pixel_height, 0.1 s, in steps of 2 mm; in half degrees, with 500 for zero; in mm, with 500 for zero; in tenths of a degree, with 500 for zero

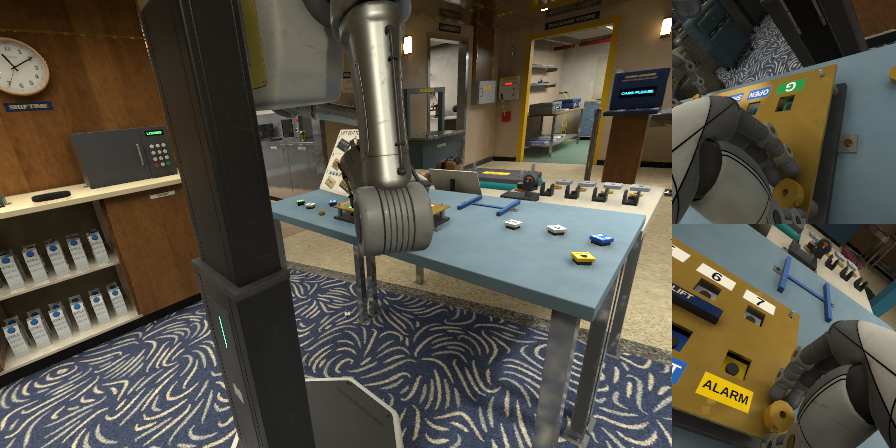R 178 284 836, 1 100 -1, 86 0 51, 29, tips 15 28 134, 26 72 135, 8 74 135, -11 45 63. L 101 281 1162, -1 100 0, 17 0 98, 28, tips 15 -29 134, 27 -73 136, 6 -74 135, -11 -45 63. Base. Camera 1196, -3 33 94, 100 9 0

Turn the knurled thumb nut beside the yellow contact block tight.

R410214456501437501503t500499500i500503500m499501500r500499506 L369189457501437499504t499502500i500498500m500499500r500502507
